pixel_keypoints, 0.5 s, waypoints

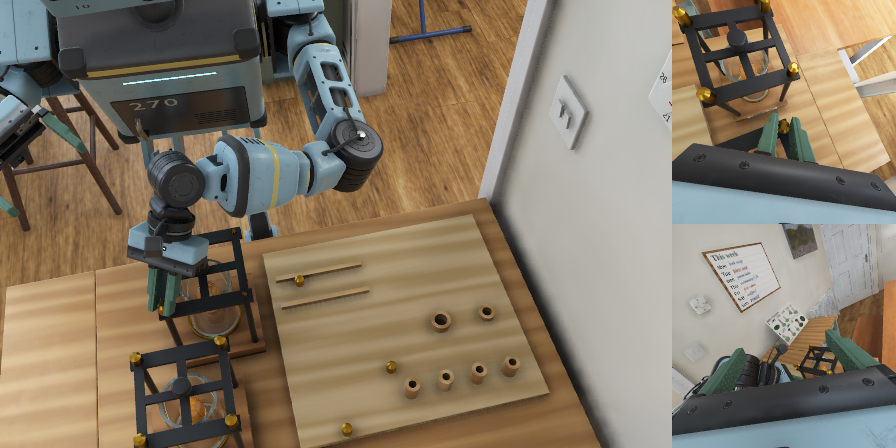R -390 -65 903, 77 54 -32, -63 73 -28, 110. L -273 126 1060, -19 92 33, -94 -26 20, 16. Base. Camera 1134, -1 -59 -81

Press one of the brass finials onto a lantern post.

R155359500 L336527513324626514335631517 B500500500
